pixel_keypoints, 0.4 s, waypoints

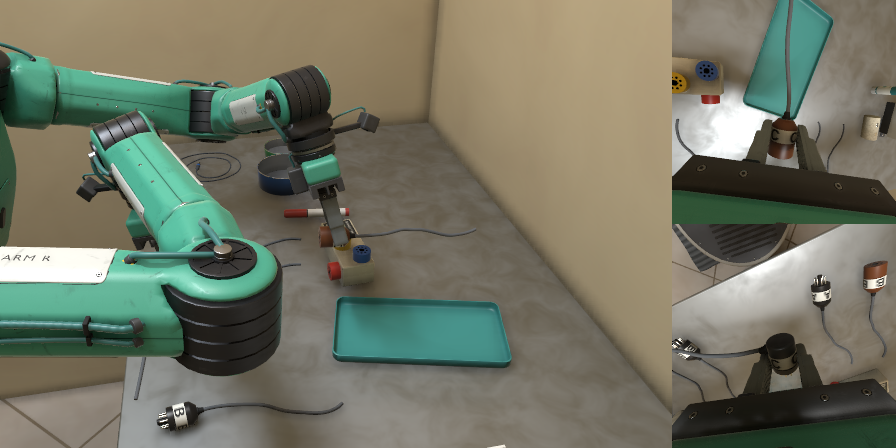R -239 60 933, 19 80 57, 0 -58 82, 30. L 2 13 913, 26 92 30, 15 27 -95, 30. Camera 681, 0 -84 -54

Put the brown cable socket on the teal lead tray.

R318487518343590526345578500 L511469467533580508526557493
